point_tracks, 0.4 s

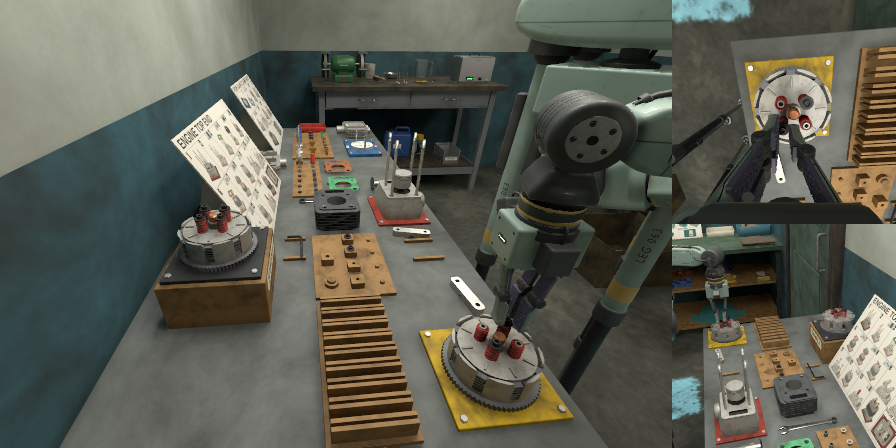R 237 120 440, -1 86 51, -100 1 -3, 12. Base. Camera 431, 1 -86 -51
0: (536.5, 237.2, 0.378)
1: (519.5, 310.4, 0.440)
2: (496.4, 310.8, 0.439)
base: (0.000, 0.000, 0.000)

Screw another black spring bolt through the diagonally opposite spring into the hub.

0: (537.5, 238.4, 0.378)
1: (511.6, 305.5, 0.449)
2: (505.2, 318.6, 0.428)
